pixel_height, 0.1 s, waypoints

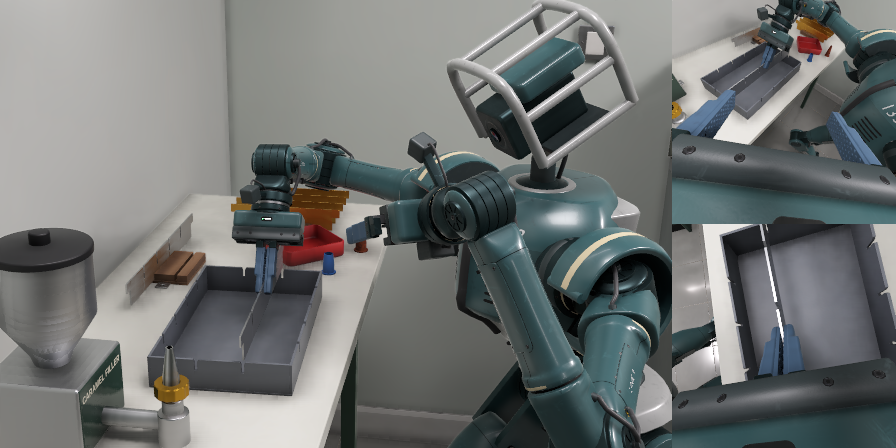R -112 619 1406, -6 84 -54, -99 0 11, 2. L 80 419 1129, -36 45 82, 92 5 38, 110. Base. Camera 713, 0 34 94, 100 -1 0

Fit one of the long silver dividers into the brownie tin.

R264288089500499500498 L396230294 B499500500
